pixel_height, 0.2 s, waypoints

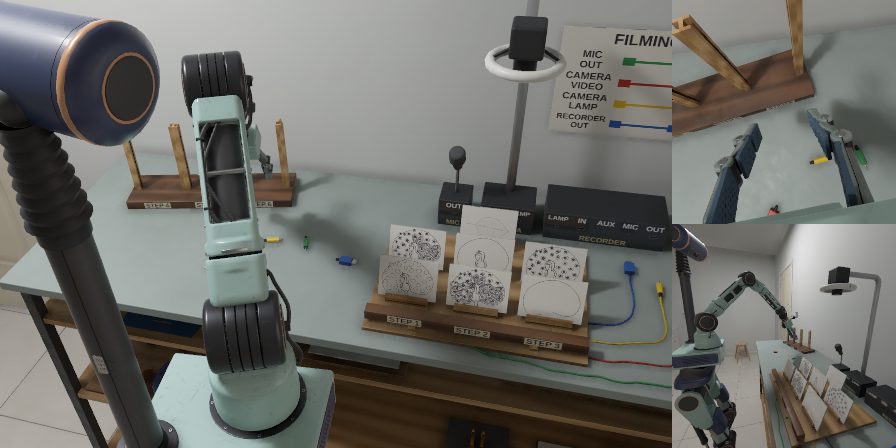R -249 858 1333, 4 86 52, 100 0 -8, 67. Base. Camera 1021, -3 61 79, 100 5 0

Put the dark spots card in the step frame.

R240168148510499499492 B500500500
